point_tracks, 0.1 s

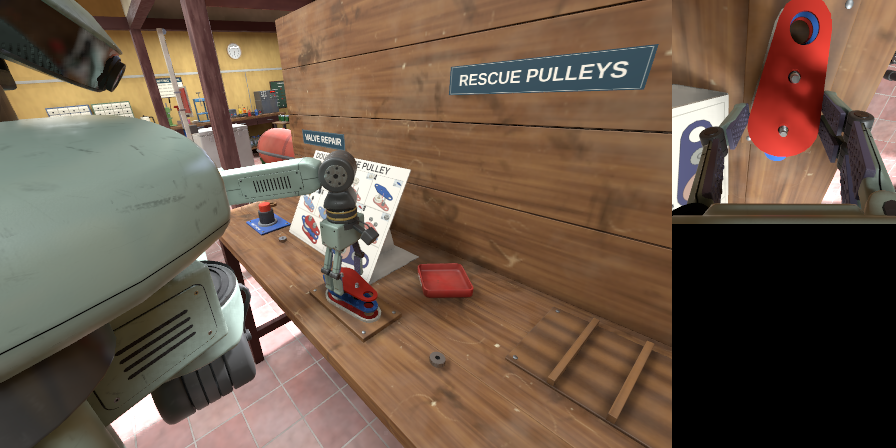R 25 119 678, 8 90 43, -69 36 -63, 70. Base. Camera 467, -8 -90 -42
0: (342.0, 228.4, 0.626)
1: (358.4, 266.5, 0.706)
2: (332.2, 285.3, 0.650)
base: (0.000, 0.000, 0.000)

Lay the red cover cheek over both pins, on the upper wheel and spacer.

0: (342.1, 230.9, 0.629)
1: (357.5, 269.4, 0.706)
2: (333.7, 286.6, 0.655)
